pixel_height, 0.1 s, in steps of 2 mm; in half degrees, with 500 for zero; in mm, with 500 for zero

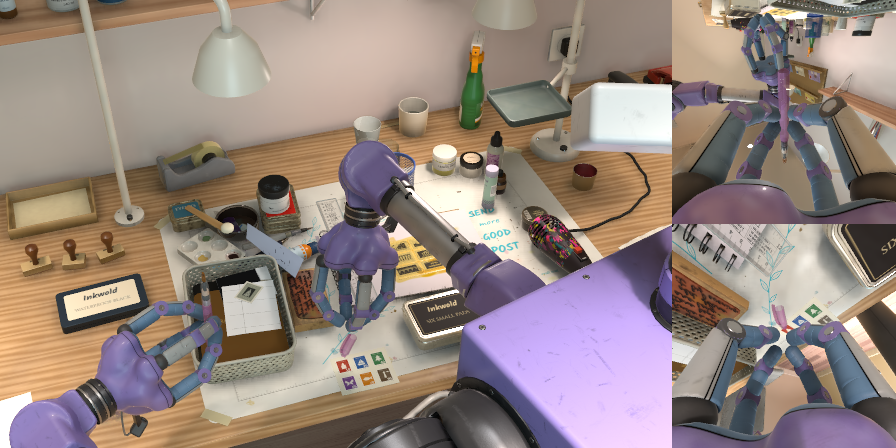R 6 1116 1047, -12 94 -31, 22 -28 -93, 18, tips 0 -21 176, 17 0 174, 0 16 174, -17 0 174. L -208 982 911, 70 0 72, -51 71 49, 15, tips 0 19 176, 16 -3 176, 2 -16 177, -17 2 177. Camera 1946, -1 65 76, 100 1 0

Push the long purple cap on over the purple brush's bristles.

R348320414500496503513t500494503i508500504m500509504r492500504 L205324482500500500485t502480487i480516487m484522485r524484483
